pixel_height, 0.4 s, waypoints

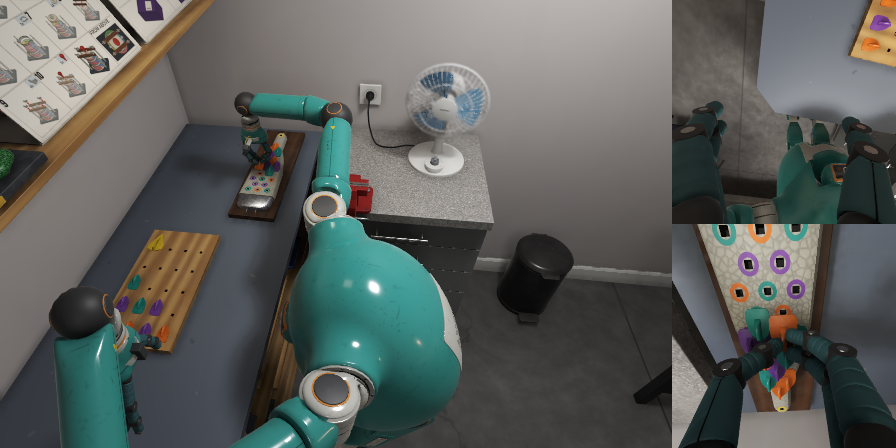R -286 903 1171, 1 99 11, -99 0 16, 1, tips 0 -9 146, 12 10 146, -12 8 147. L -353 719 298, 0 100 0, -2 0 100, 126, tips 0 75 145, 12 -74 147, -12 -74 147. Base. Camera 1002, -1 73 69, 100 2 0

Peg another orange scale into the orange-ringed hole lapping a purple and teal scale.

R259159096500500500499t500506497i500496499m500495498 L143381282
